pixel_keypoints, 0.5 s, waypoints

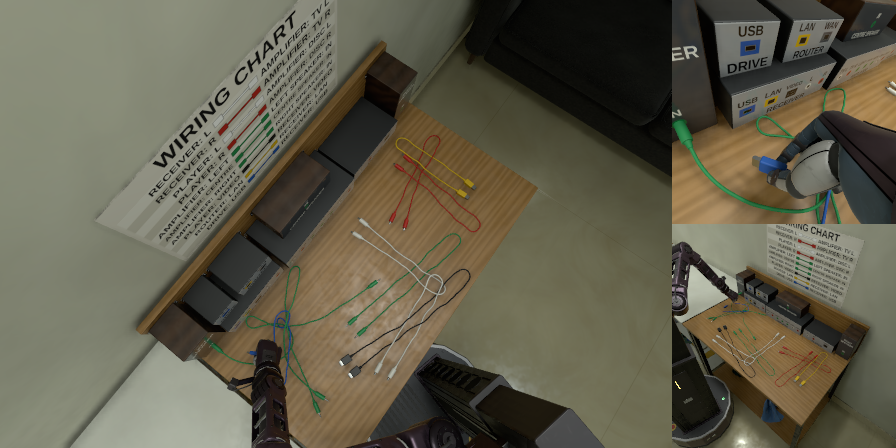R -211 351 1124, -36 34 87, 16 -89 42, 0, tips 14 32 104, 13 49 105, 5 38 54, -8 36 48, -18 34 44. Base. Camera 1240, 0 -24 -97

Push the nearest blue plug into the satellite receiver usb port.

R438679491426704481430695485t501509497i501491497m500500499r499500500l500501500 B500500500
